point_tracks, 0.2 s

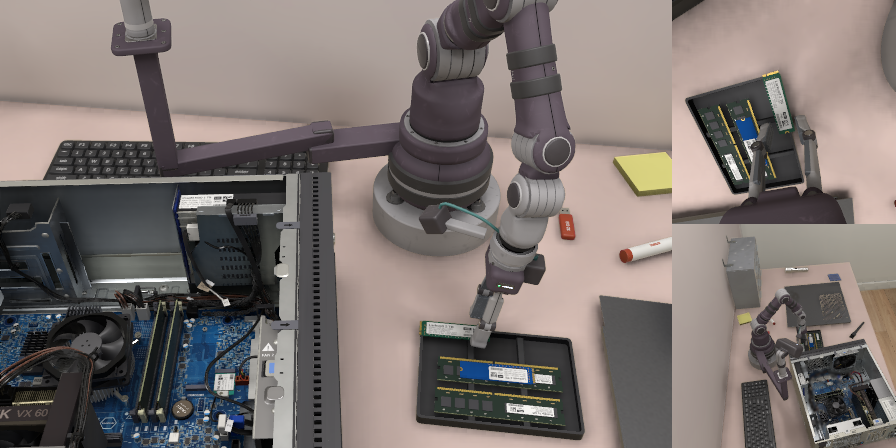R 162 109 793, -14 72 68, 12 -67 73, 30. Camera 649, -1 -74 -67
0: (512.3, 245.0, 0.711)
1: (480.1, 337.2, 0.775)
2: (478.8, 302.9, 0.811)

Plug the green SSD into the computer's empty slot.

0: (512.3, 245.8, 0.712)
1: (480.2, 337.9, 0.775)
2: (478.9, 303.6, 0.812)
